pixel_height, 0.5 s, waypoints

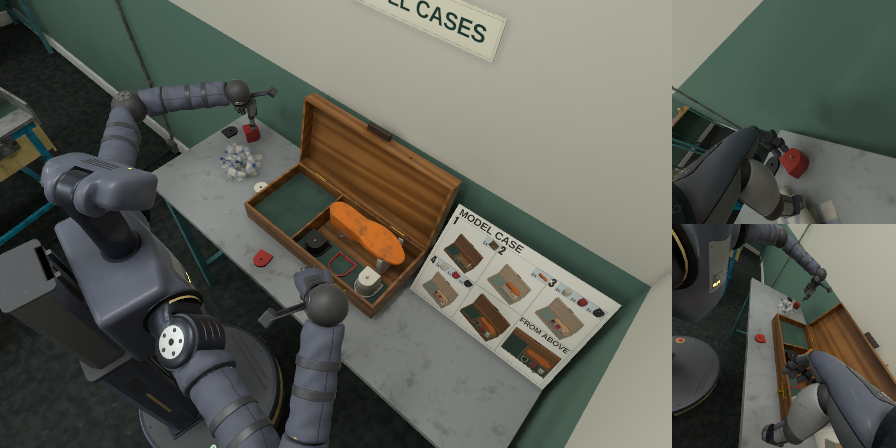R -58 851 402, 0 100 0, -29 0 96, 76, tips 15 1 125, 21 92 126, 4 93 126, -12 93 122, -27 92 108. L -285 984 1160, 2 100 1, 15 0 -99, 62, tips 15 -8 124, 24 -85 125, 7 -85 125, -10 -40 66, -21 -40 59. Base. Camera 1122, 0 81 59, 100 0 0

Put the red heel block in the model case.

R307302271500500500500t500500500i500500500m500500500r500500500l500502500 L245118091499472502501t500500500i500500500m500500500r500500500l500500500 B500500500
